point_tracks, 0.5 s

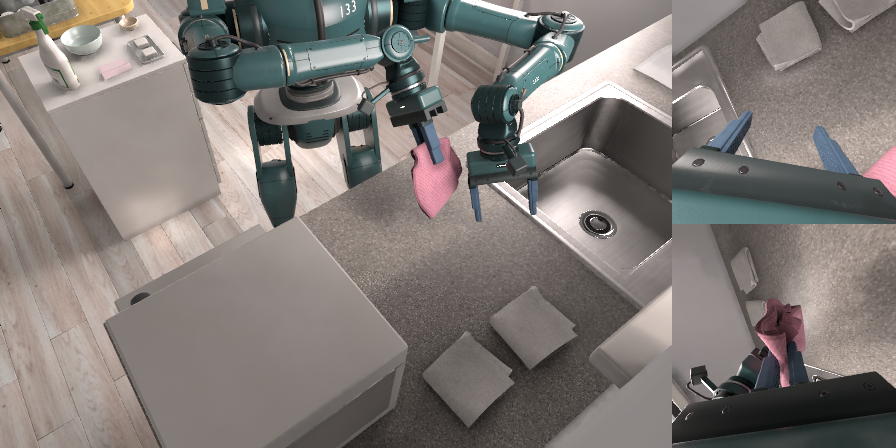R 178 -123 918, 39 89 25, -42 -7 90, 12. L 313 -25 929, 25 83 50, -96 13 27, 85. Base. Camera 848, -2 -61 -79
0: (409.2, 93.7, 0.888)
1: (437.5, 155.6, 0.904)
2: (427.1, 156.4, 0.933)
10: (498.5, 151.3, 0.869)
11: (474.8, 213.2, 0.943)
12: (534.1, 205.7, 0.915)
base: (0.000, 0.000, 0.000)

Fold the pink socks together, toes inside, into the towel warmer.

0: (409.1, 93.8, 0.888)
1: (436.8, 155.6, 0.906)
2: (427.7, 156.4, 0.931)
10: (498.5, 151.4, 0.869)
11: (474.7, 213.2, 0.943)
12: (534.0, 205.7, 0.915)
